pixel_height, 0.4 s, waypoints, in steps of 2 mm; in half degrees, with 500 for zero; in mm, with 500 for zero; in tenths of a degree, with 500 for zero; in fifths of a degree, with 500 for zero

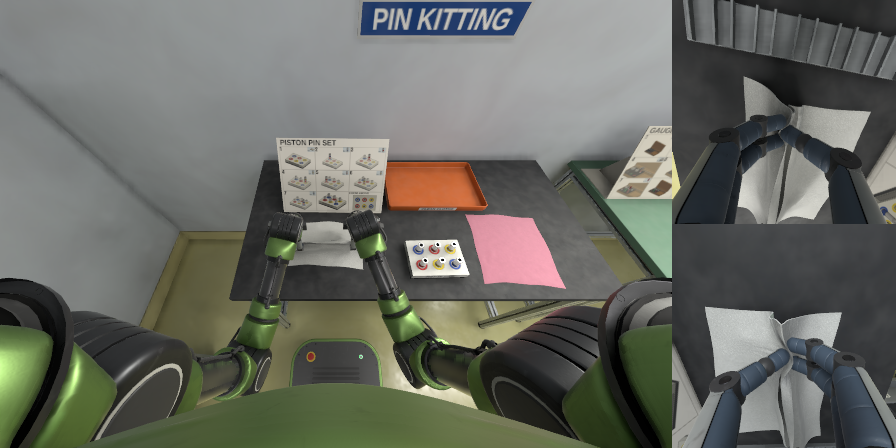R 69 733 390, 0 100 0, 3 0 -100, 0, tips 0 -3 141, 12 11 144, -12 12 145. L -138 734 384, 0 100 0, -7 0 100, 0, tips 0 5 141, 12 -6 144, -12 -6 144. Base. Head 0 57. Camera 1655, 0 84 54, 100 0 0

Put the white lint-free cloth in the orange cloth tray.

R366226523499506500500t500516491i500486494m500484493 L300227523500504499500t500486492i500511495m500513494 B500500500
